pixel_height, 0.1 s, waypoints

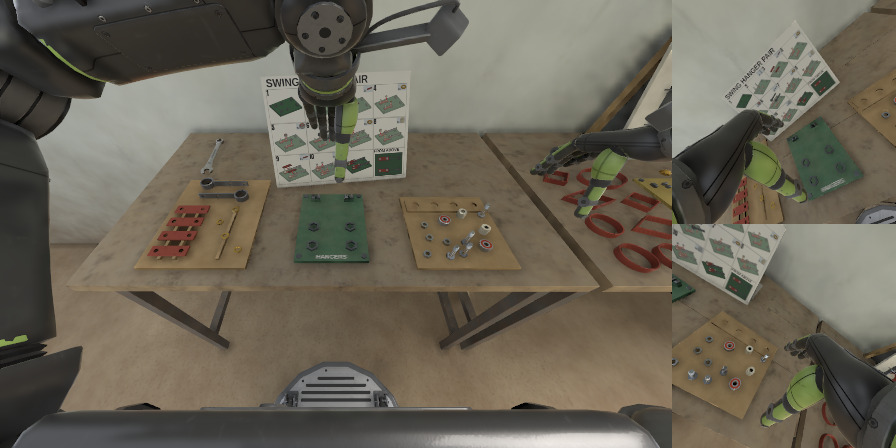R 413 277 318, -7 100 -1, -3 1 100, 96, tips 15 -12 123, 21 106 124, 4 106 125, -13 107 122, -28 104 102. L 5 207 328, 0 100 0, 0 0 -100, 96, tips 15 12 123, 21 -106 124, 4 -106 125, -13 -107 122, -28 -104 102. Base. Head 0 50. Camera 462, 0 77 64, 100 0 0

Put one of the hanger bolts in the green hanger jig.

R527192154500497500500 L338151256500500500500 B500500500 E497499
